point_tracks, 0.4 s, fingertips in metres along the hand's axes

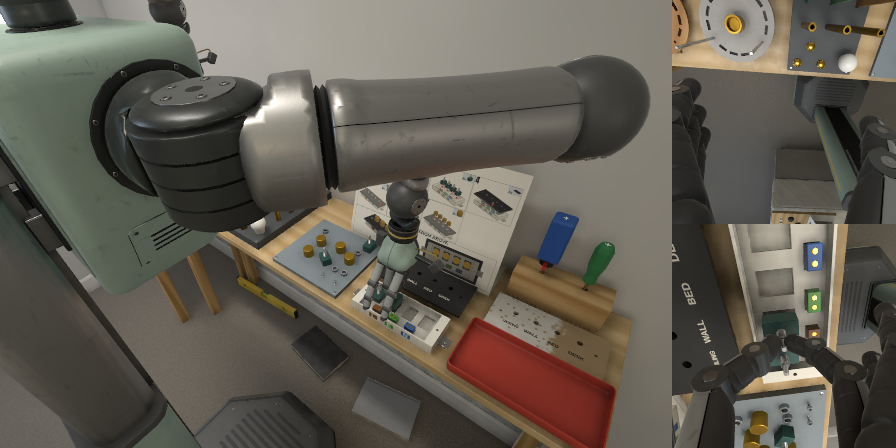R 134 144 771, 1 83 56, -65 43 -63, 0, tips 0 -10 145, 23 79 145, 0 8 146, -23 78 145. L -368 -301 923, 6 79 61, 77 36 -54, 126, tips 0 76 145, 23 -74 147, 0 -74 147, -23 -74 147. Base. Camera 654, -6 -79 -61
0: (400.0, 245.0, 0.703)
1: (397.2, 285.0, 0.777)
2: (392.3, 290.0, 0.764)
3 thumb: (0.000, -0.010, 0.145)
4 index: (0.023, 0.079, 0.145)
5 middle: (0.000, 0.008, 0.146)
6 ring: (-0.023, 0.078, 0.145)
10: (183.2, 62.5, 0.849)
11: (213.6, 115.8, 0.883)
12: (183.5, 105.9, 0.962)
13 thumb: (0.000, 0.076, 0.145)
14 index: (0.023, -0.074, 0.147)
15 middle: (0.000, -0.074, 0.147)
16 ring: (-0.023, -0.074, 0.147)
base: (0.000, 0.000, 0.000)

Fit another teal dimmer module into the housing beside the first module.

0: (399.5, 248.5, 0.709)
1: (396.8, 287.9, 0.783)
2: (392.0, 292.8, 0.770)
3 thumb: (0.000, -0.002, 0.141)
5 middle: (0.000, -0.005, 0.140)
10: (183.2, 62.5, 0.850)
11: (213.5, 115.8, 0.884)
12: (183.4, 105.9, 0.962)
